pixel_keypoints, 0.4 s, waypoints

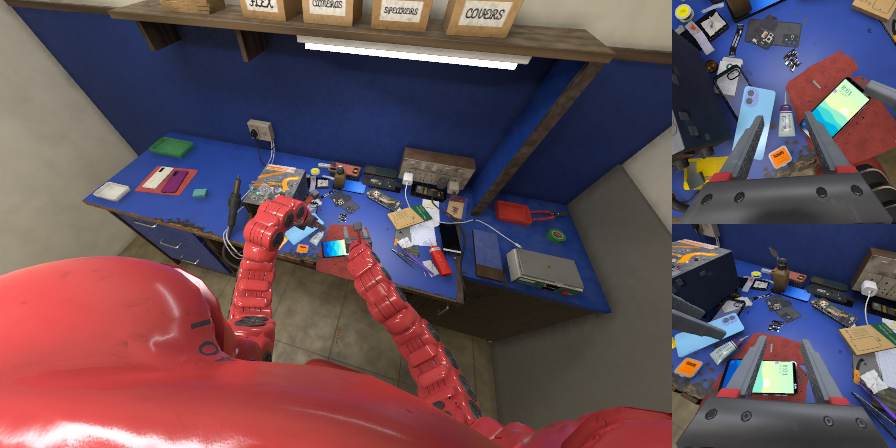R 65 20 820, -5 -40 92, 100 -5 3, 50. L -77 -1 860, 25 18 95, 83 47 -31, 60. Camera 804, 0 -59 -81

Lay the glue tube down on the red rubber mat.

R521530500 L466485484487503485470489486
